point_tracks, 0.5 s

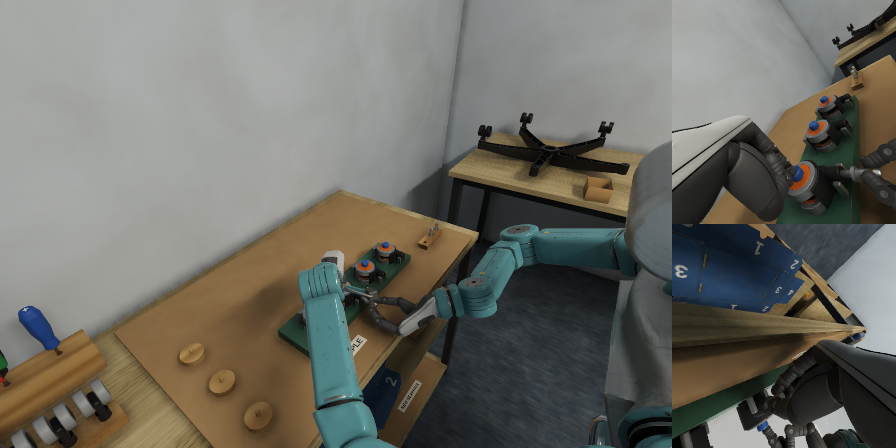R 93 189 787, -81 -28 52, -50 80 -35, 2, tips 15 36 124, 21 55 125, 4 52 125. L 8 139 793, 12 60 79, 5 79 -61, 0, tips 21 -44 80, 17 -50 125, 6 -44 75. Base. Camera 630, -4 -85 -53
0: (423.4, 327.0, 0.725)
1: (377.0, 300.1, 0.791)
2: (372.7, 308.4, 0.783)
3: (0.015, 0.036, 0.124)
4: (0.021, 0.055, 0.125)
5: (0.004, 0.052, 0.125)
10: (331.9, 255.1, 0.698)
11: (338.6, 285.9, 0.786)
12: (338.1, 278.2, 0.799)
13: (0.021, -0.044, 0.080)
14: (0.017, -0.050, 0.125)
15: (0.006, -0.044, 0.075)
base: (0.000, 0.000, 0.000)

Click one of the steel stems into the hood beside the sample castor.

0: (420.9, 325.8, 0.729)
1: (374.8, 299.6, 0.795)
2: (370.8, 307.1, 0.788)
3: (0.015, 0.042, 0.123)
4: (0.020, 0.050, 0.124)
5: (0.004, 0.050, 0.124)
10: (332.1, 259.1, 0.706)
11: (338.9, 290.0, 0.793)
12: (338.4, 282.5, 0.805)
14: (0.016, -0.054, 0.125)
15: (0.006, -0.044, 0.074)
